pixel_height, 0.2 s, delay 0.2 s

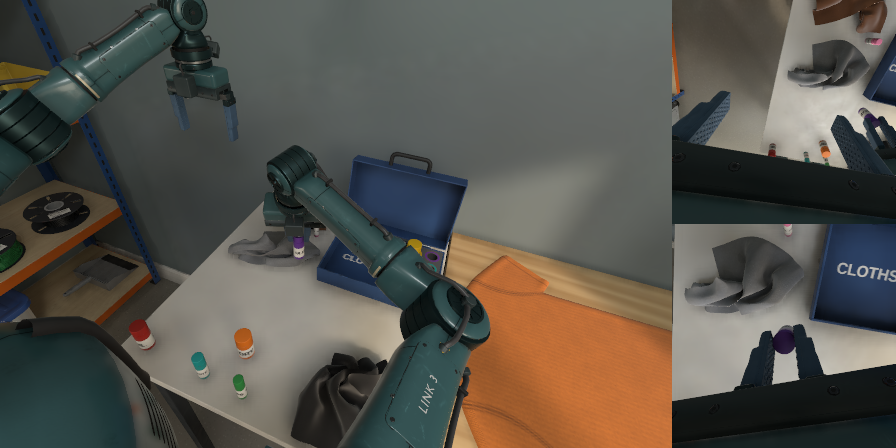R -56 457 506, -1 94 34, 100 0 1, 22. L -252 295 647, 0 100 0, 94 0 -35, 110. Base. Camera 605, 3 64 77, 100 -5 0

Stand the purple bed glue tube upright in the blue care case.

R336234149500512499496 L207128309 B500500500
